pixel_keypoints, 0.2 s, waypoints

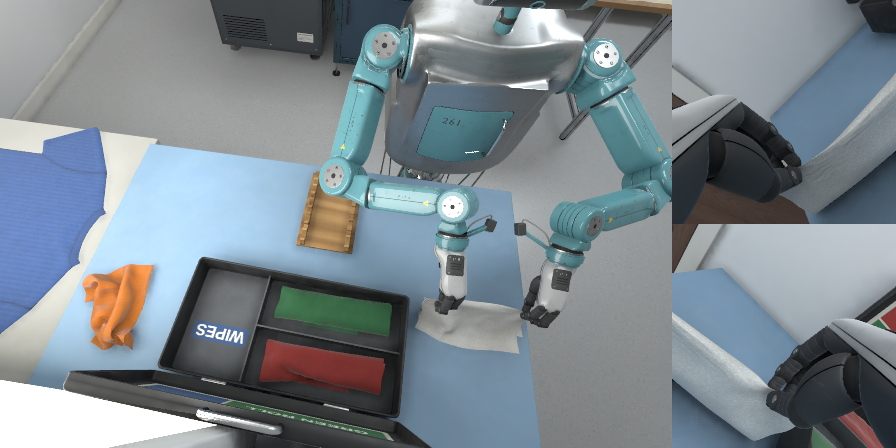R 236 168 756, -5 63 77, -8 77 -63, 0, tips 16 43 122, 21 56 124, 4 56 123. L 420 193 752, -7 63 78, 18 -76 63, 0, tips 16 -43 123, 21 -55 125, 4 -53 123. Base. Camera 1683, 3 -46 -89

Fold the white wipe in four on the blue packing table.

R621566518602599520603611521t501512495i499491497m500500500 L716585519685616520686627522t502486494i499511496m500502499 B500500500
